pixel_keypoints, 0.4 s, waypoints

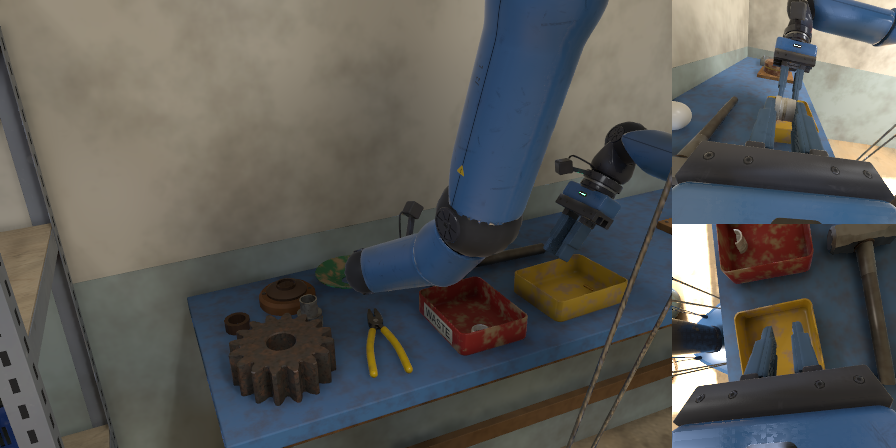R 408 48 1071, -49 86 16, -35 -37 86, 23. L 261 35 1027, 94 -19 29, 34 35 -87, 23. Base. Camera 595, -7 -91 -40

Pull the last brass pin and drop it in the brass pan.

R747472516705540492690526493 L585549500649531510643524491 B500500500
